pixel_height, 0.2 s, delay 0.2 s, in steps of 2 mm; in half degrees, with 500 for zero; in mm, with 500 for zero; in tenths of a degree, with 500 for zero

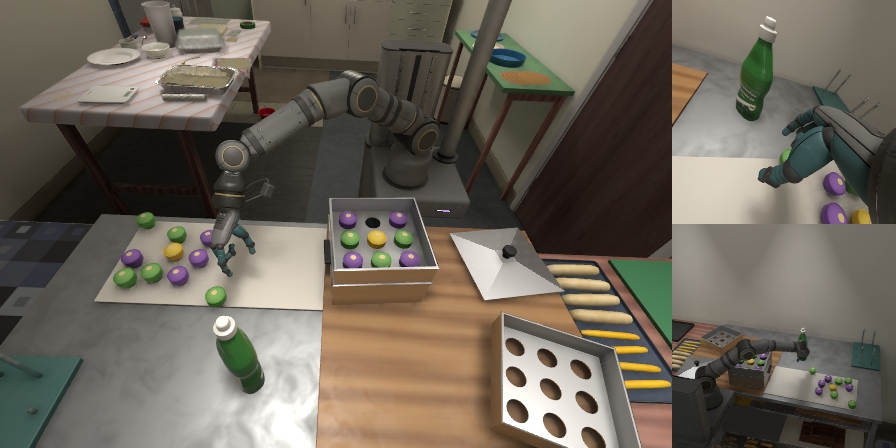R -182 540 392, 30 94 -18, -52 0 -85, 38, tips 13 5 104, 13 74 105, 5 36 62. Base. Camera 1554, 3 73 68, 100 -4 0

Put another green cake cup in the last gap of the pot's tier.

R217274492492537491500t500500500i500500500m500500500
